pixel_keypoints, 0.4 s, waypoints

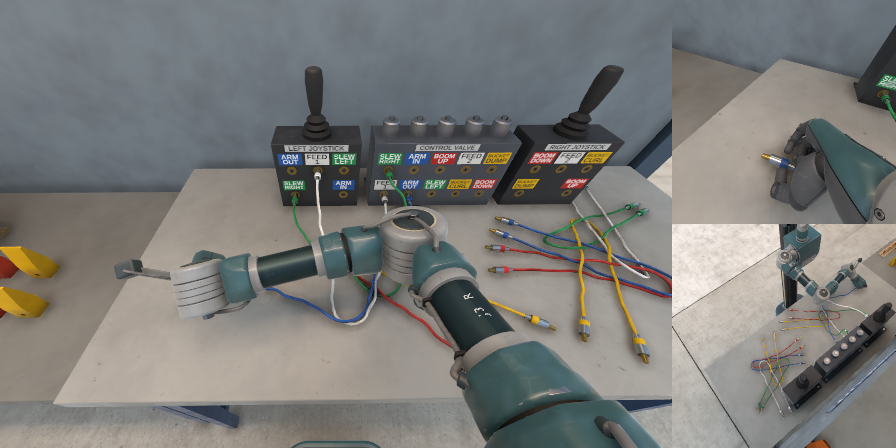R -303 136 571, -46 63 62, -4 -72 70, 12, tips 17 28 106, 17 66 108, 6 43 74, -10 40 66, -22 39 60. Base. Head 0 47. Camera 520, 0 -68 -73

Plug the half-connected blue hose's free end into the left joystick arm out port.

R370554519360609513364586520t500500500i500500500m500500501l500499500 B500500500
